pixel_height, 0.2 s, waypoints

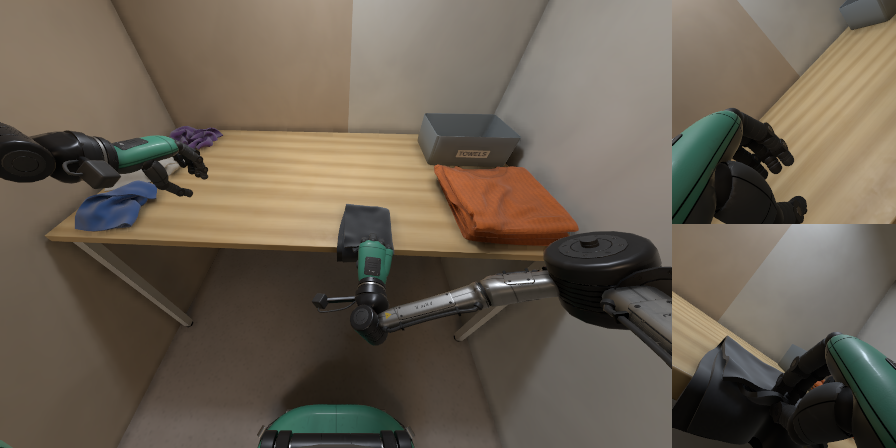R 82 476 370, 13 64 76, 10 -77 63, 0, tips 14 42 123, 20 57 126, 4 56 126, -13 49 122, -28 51 109. L -294 273 383, 14 94 32, -40 35 -85, 31, tips 15 -24 124, 21 -69 125, 4 -69 125, -13 -70 122, -28 -72 109. Base. Head 0 39. Camera 499, 0 72 69, 100 0 0

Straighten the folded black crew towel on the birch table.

R364248025498500500500t507540475i499475487m501485492r501499500l500500500 L193181225500501500501t500500500i500500500m500500500r500500500 B500500500
